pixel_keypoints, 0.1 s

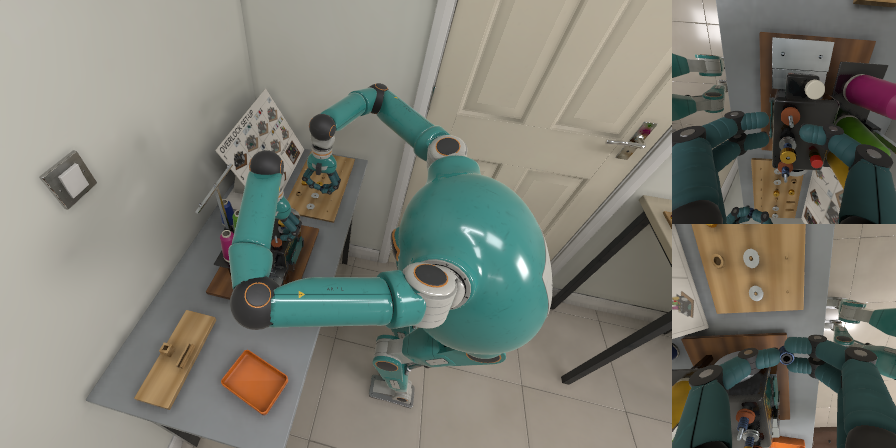R -47 -111 1103, -4 66 75, 97 20 -12, 4, tips 0 -12 129, 12 9 130, -12 10 130. L -160 30 914, -4 66 75, -97 -19 12, 30, tips 0 24 129, 12 -23 131, -12 -23 131. Base. Camera 918, 4 -66 -75

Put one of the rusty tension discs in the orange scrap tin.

R491410546488451542492452543t500505497i500496498m500495497 L435465513432508512446513513t500500500i500500500m500500500
